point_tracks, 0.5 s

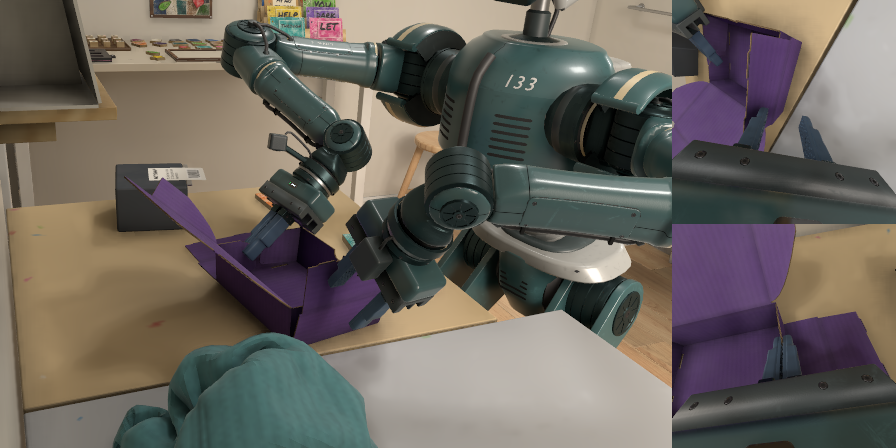R -121 35 1015, -67 72 -17, -58 -36 73, 1. L 17 84 806, -47 56 68, 43 82 -38, 45. Base. Camera 1275, 7 -92 -39
0: (306.7, 187.5, 1.036)
1: (253.5, 250.7, 1.008)
2: (246.3, 245.1, 1.023)
10: (406.7, 239.4, 0.724)
11: (362.5, 322.5, 0.794)
12: (337.3, 273.6, 0.818)
base: (0.000, 0.000, 0.000)

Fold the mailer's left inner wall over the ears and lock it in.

0: (305.7, 191.1, 1.037)
1: (253.1, 255.0, 1.011)
2: (246.2, 249.5, 1.025)
10: (385.7, 243.4, 0.753)
11: (345.9, 325.2, 0.821)
12: (320.2, 274.1, 0.848)
